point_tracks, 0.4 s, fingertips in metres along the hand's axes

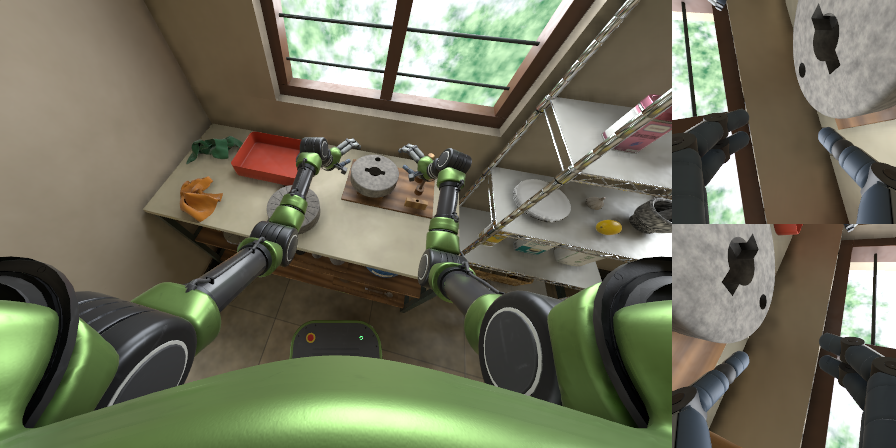R 277 -262 899, -49 -53 69, -30 -64 -70, 66, tips 0 -42 145, 12 41 146, -12 41 146. L 63 -288 915, 71 -38 60, -34 56 76, 65, tips 0 42 145, 12 -41 146, -12 -41 146. Base. Camera 829, 0 -49 -87
0: (427.0, 168.7, 0.816)
1: (404.7, 166.6, 0.930)
2: (403.0, 148.4, 0.869)
3 thumb: (0.000, -0.042, 0.145)
4 index: (0.012, 0.041, 0.146)
5 middle: (-0.012, 0.041, 0.146)
10: (329.3, 158.5, 0.843)
11: (346.5, 160.5, 0.947)
12: (354.8, 143.8, 0.882)
13 thumb: (0.000, 0.042, 0.145)
14 index: (0.012, -0.041, 0.146)
15 middle: (-0.012, -0.041, 0.146)
base: (0.000, 0.000, 0.000)

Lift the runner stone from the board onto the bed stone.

0: (424.3, 173.7, 0.840)
1: (402.9, 171.2, 0.953)
2: (401.1, 153.7, 0.893)
4 index: (0.012, 0.041, 0.147)
5 middle: (-0.012, 0.041, 0.147)
10: (329.4, 163.6, 0.867)
11: (346.2, 165.0, 0.971)
12: (354.2, 149.0, 0.906)
14 index: (0.012, -0.041, 0.147)
15 middle: (-0.012, -0.041, 0.147)
